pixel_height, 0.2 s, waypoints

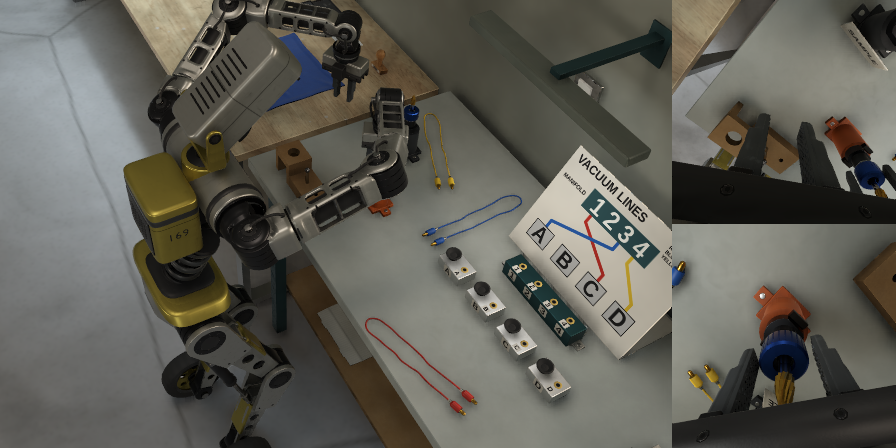R 176 1386 1424, -1 100 0, -100 -1 8, 52. L 76 1303 1597, 0 100 0, 86 0 -50, 28. Base. Camera 1530, 3 75 66, 100 -4 0

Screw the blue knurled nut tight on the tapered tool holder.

R380163144500448500499 L342093227 B500500500
